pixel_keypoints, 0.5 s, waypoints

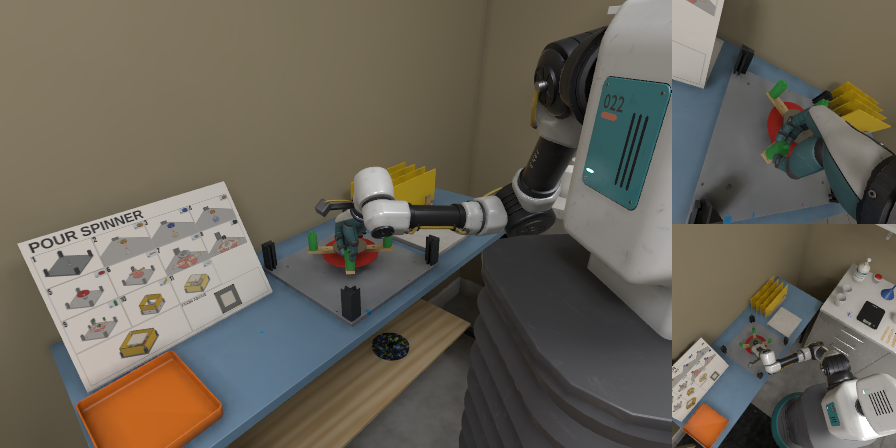R 31 70 926, 5 90 43, -37 -39 85, 16, tips 14 31 124, 24 61 125, 6 63 125, -10 43 56, -22 42 51. Base. Camera 573, -5 -90 -44

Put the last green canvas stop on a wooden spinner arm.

R510473501516550493507535508t500491500i500509500m500509500r500498502l500500500 B500500500
